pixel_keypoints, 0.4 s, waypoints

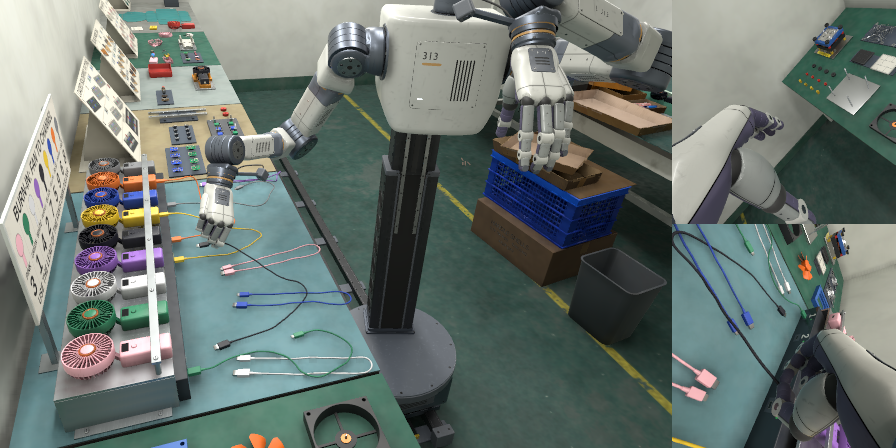R -290 49 1175, -43 83 37, 36 53 -77, 0, tips 18 40 106, 19 52 108, 7 45 63, -10 43 56, -22 42 51. L 263 -115 747, -5 84 54, -4 -54 84, 96, tips 15 12 123, 21 -106 124, 4 -106 125, -13 -107 122, -28 -104 102. Base. Camera 791, 5 -84 -54

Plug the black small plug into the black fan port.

R363457520345516520347523520t500504498i501495497m500500501r500500500l501500501 L696260500664360500690409500 B500500500
